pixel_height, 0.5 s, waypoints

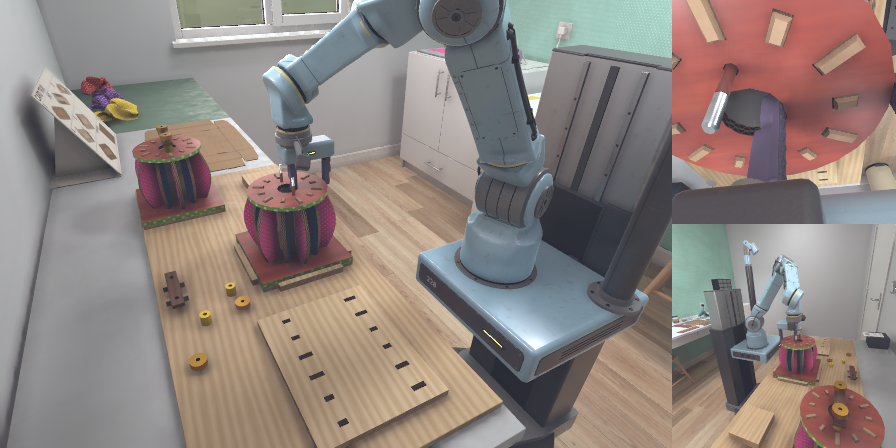R -80 365 741, 0 100 0, 89 0 46, 59. Base. Camera 540, 0 53 85, 100 0 0

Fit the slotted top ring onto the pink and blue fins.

R295183175500500500513
